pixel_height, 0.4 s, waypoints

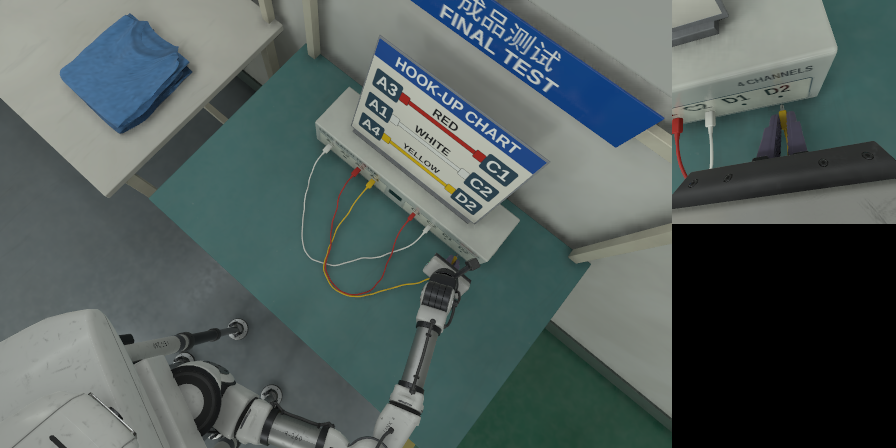R 318 1091 137, 41 79 47, 76 -1 -65, 10. Base. Camera 1141, 0 98 22, 100 0 0

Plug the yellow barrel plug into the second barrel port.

R452260050501500500490
